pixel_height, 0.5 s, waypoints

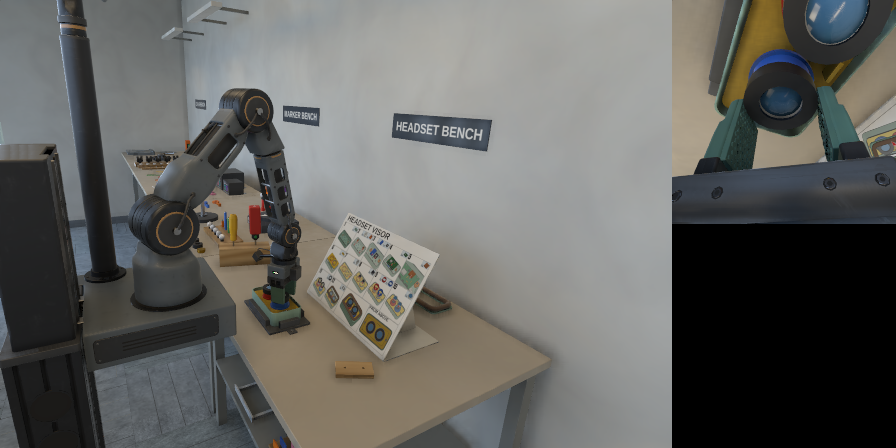R -125 530 1029, 0 100 0, 38 0 93, 53. Base. Camera 610, 1 29 96, 100 -5 0

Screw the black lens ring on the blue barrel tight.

R278294080501636501494 B500500500
